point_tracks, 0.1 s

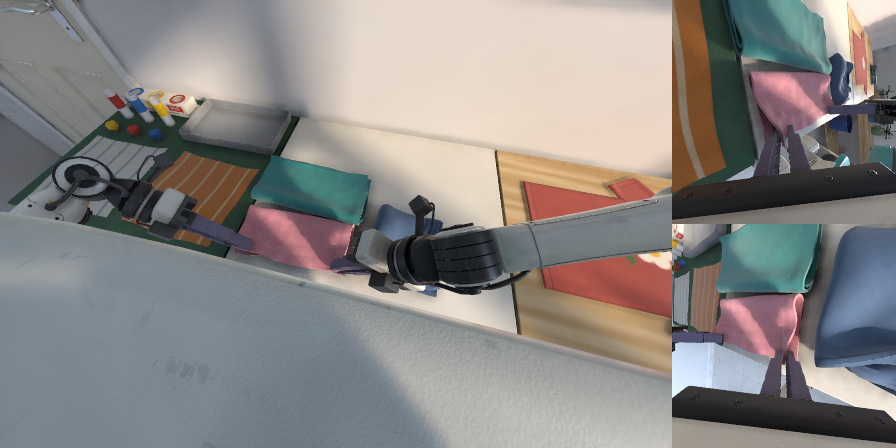R 8 89 469, -54 20 82, 78 48 40, 8. L -204 44 492, 71 44 55, 67 -21 -71, 13. Base. Head 14 60. Camera 1277, 0 -50 -87
0: (379.0, 261.9, 0.371)
1: (333.5, 262.7, 0.463)
2: (344.0, 268.1, 0.474)
10: (183.0, 218.5, 0.427)
11: (245.2, 241.7, 0.481)
12: (239.5, 243.9, 0.504)
base: (0.000, 0.000, 0.000)
head: (0.251, 1.051)

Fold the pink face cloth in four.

0: (379.4, 261.7, 0.370)
1: (333.7, 262.7, 0.462)
2: (344.6, 268.3, 0.474)
10: (183.1, 218.2, 0.427)
11: (245.7, 241.2, 0.479)
12: (239.1, 243.7, 0.506)
head: (0.249, 1.049)
